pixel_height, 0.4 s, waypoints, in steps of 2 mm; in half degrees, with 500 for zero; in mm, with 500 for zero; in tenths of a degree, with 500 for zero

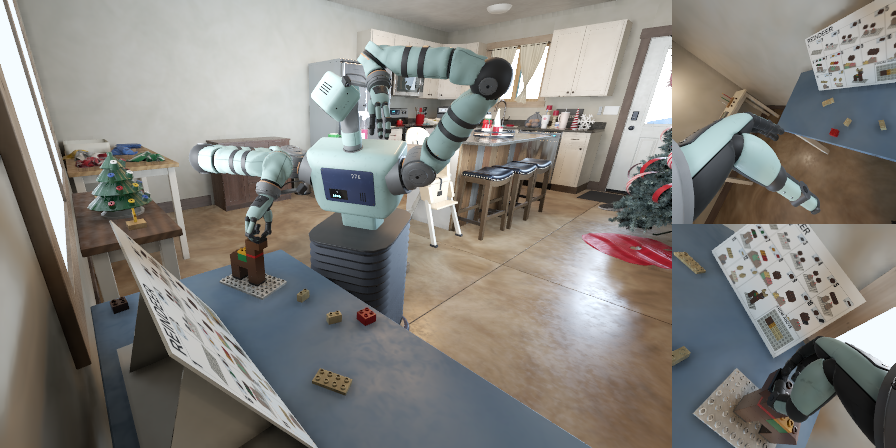R -191 317 742, -1 100 -1, -52 -1 -86, 3, tips 15 28 89, 15 50 90, 5 36 62. L 103 58 821, 0 100 0, -16 0 99, 81, tips 13 10 103, 18 -89 104, 3 -90 105. Base. Camera 1194, 0 34 94, 100 0 0

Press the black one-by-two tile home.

R259241437501500500504t499498502i499505503m500500500 L376132568500500500500 B500500500
